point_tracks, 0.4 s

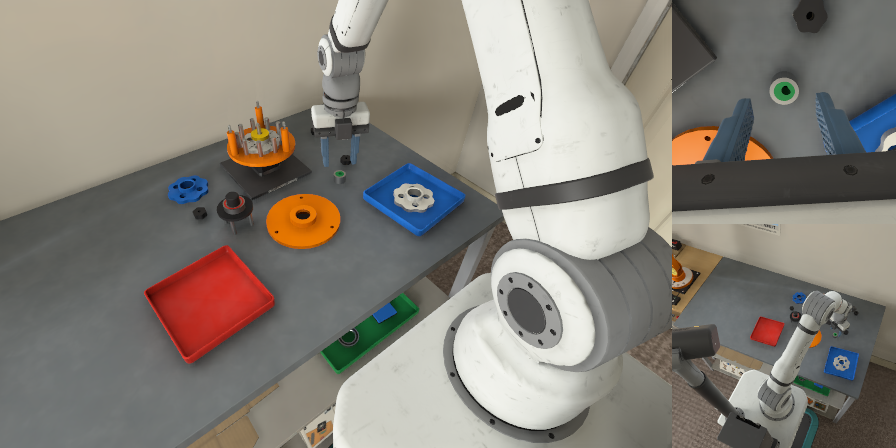R 8 -144 810, 0 70 72, 99 -11 12, 51. Base. Camera 541, 0 -70 -72
0: (339.5, 107.6, 0.724)
1: (322.9, 159.2, 0.806)
2: (354.5, 156.3, 0.814)
base: (0.000, 0.000, 0.000)

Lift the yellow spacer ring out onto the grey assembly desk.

0: (316.8, 54.0, 0.659)
1: (301.3, 116.1, 0.741)
2: (335.9, 113.4, 0.749)
